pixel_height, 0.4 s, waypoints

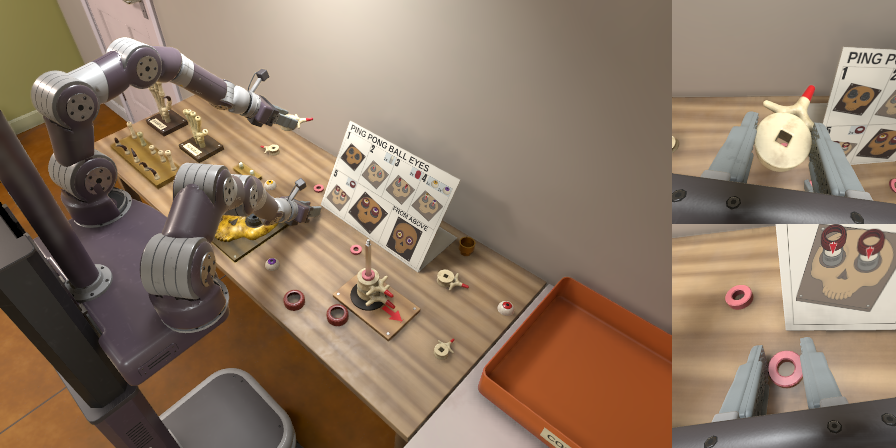R -127 1075 1128, 46 60 65, 82 0 -58, 32. L -179 814 1233, 66 63 40, 53 -1 -85, 49. Base. Camera 1093, -3 71 70, 100 5 0

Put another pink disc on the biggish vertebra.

R311204034500500500495 L287118279500500500496 B500500500
